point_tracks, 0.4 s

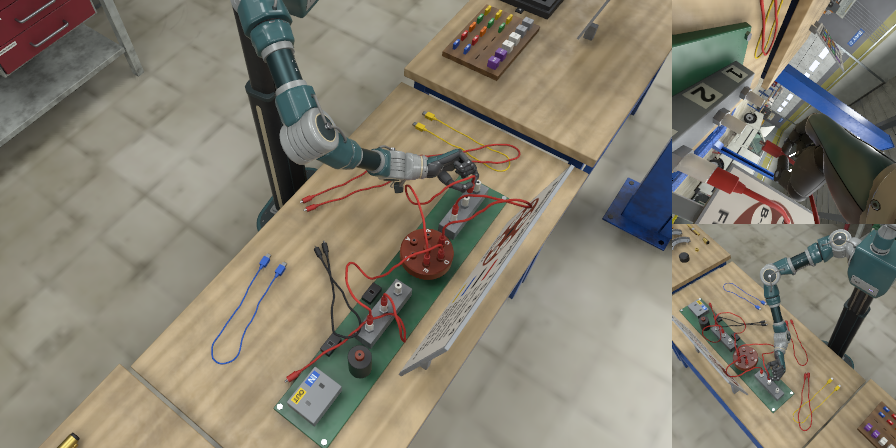R 358 -102 1482, 79 56 -25, 61 -68 40, 0, tips 18 36 106, 19 53 108, 7 45 63, -10 43 56, -22 41 51. Base. Camera 2181, -5 -53 -85
0: (436.3, 157.8, 1.513)
1: (473.5, 185.5, 1.478)
2: (477.6, 180.4, 1.486)
3: (0.018, 0.036, 0.106)
4: (0.019, 0.053, 0.108)
5: (0.007, 0.045, 0.063)
6: (-0.010, 0.043, 0.056)
7: (-0.022, 0.041, 0.051)
base: (0.000, 0.000, 0.000)

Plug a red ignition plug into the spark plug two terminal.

0: (435.5, 161.0, 1.542)
1: (470.5, 188.5, 1.497)
2: (475.1, 183.6, 1.504)
3: (0.020, 0.054, 0.095)
4: (0.023, 0.035, 0.095)
6: (-0.010, 0.042, 0.056)
7: (-0.021, 0.041, 0.051)
